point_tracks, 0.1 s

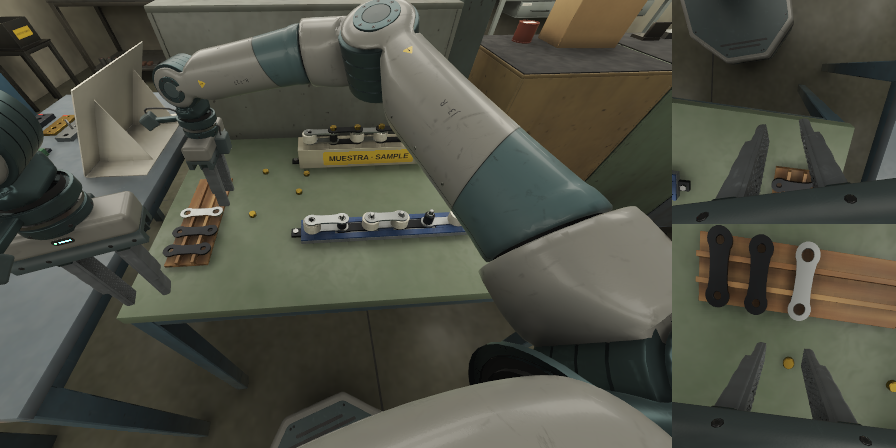R -273 -75 642, -3 67 75, -7 -75 66, 44. L -291 101 397, 0 66 75, -93 27 -24, 38. Camera 532, 0 -66 -75
0: (208.8, 150.3, 0.553)
1: (222.0, 201.6, 0.621)
2: (227.5, 184.3, 0.664)
10: (89.1, 241.5, 0.307)
11: (123.3, 295.1, 0.390)
12: (165.6, 282.7, 0.404)

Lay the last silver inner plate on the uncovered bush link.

0: (176.6, 150.7, 0.559)
1: (194.3, 201.2, 0.628)
2: (201.5, 184.0, 0.670)
10: (88.6, 241.7, 0.307)
11: (123.2, 295.3, 0.390)
12: (165.4, 282.8, 0.404)
